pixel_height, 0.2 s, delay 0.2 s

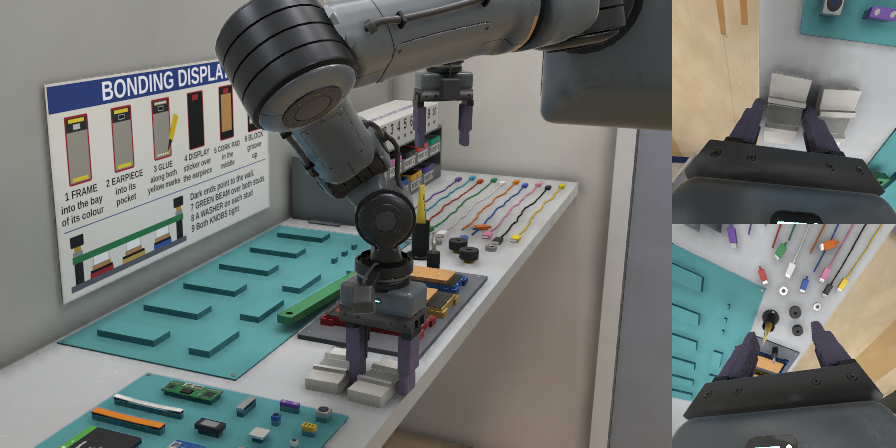R 193 277 1570, 1 100 0, 98 -1 20, 74. L 57 468 984, 0 100 0, -88 0 48, 56. Base. Camera 476, 0 27 96, 100 0 0

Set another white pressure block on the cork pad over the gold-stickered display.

R441139199500500500500 L381375008500501500483 B500500500
